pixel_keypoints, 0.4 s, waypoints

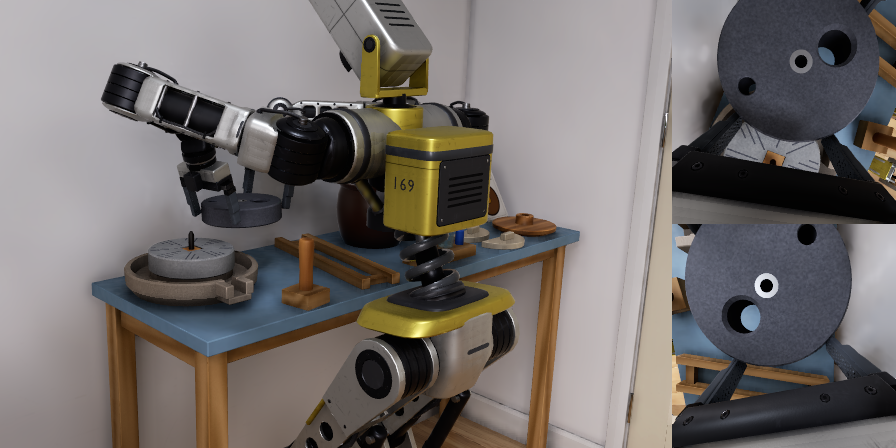R -163 -56 1801, -15 99 6, -81 -16 57, 110. L -262 -22 1671, 16 87 47, 81 16 -57, 110. Base. Camera 527, 2 -97 -23

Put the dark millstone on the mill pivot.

R424379473436463471394450469 L352393474390474478346460478 B500500500
